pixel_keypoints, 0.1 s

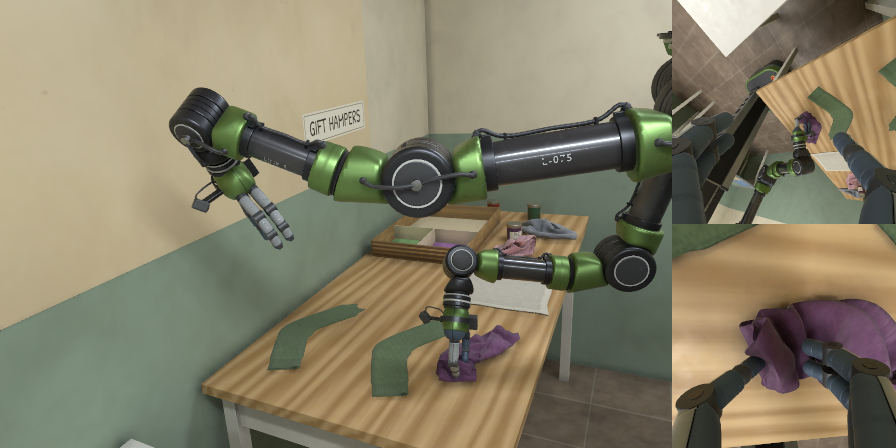R 281 321 1229, 12 91 39, 36 -40 84, 36, tips 0 -27 146, 12 26 147, -12 26 146. L -111 19 936, 54 81 23, -34 -4 94, 100, tips 0 59 145, 12 -58 147, -12 -58 147. Base. Camera 1500, -8 -95 -29

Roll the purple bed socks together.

R618641497618718500622691504t500500500i500501500m500501500 L397430500429512503445517497t500500500i500500500m500500500 B500500500
